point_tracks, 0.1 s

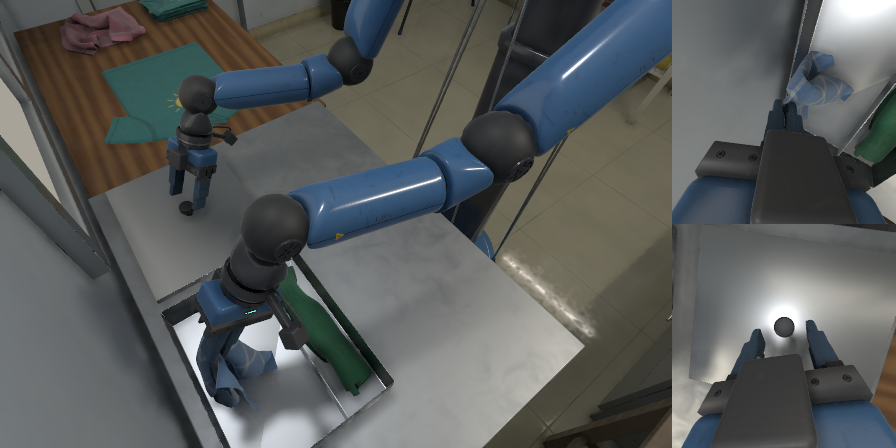R -325 -61 860, -28 83 48, -83 -46 32, 60. L -166 170 542, -45 74 50, 68 -8 73, 7. Base. Camera 729, 2 -58 -81
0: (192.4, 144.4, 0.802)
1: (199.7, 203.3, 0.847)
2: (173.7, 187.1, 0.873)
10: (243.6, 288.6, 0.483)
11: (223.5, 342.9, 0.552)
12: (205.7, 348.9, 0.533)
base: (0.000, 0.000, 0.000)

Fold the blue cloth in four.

0: (192.3, 144.4, 0.802)
1: (199.7, 203.3, 0.847)
2: (173.7, 187.2, 0.873)
10: (243.5, 288.6, 0.483)
11: (221.3, 343.6, 0.550)
12: (208.0, 348.1, 0.535)
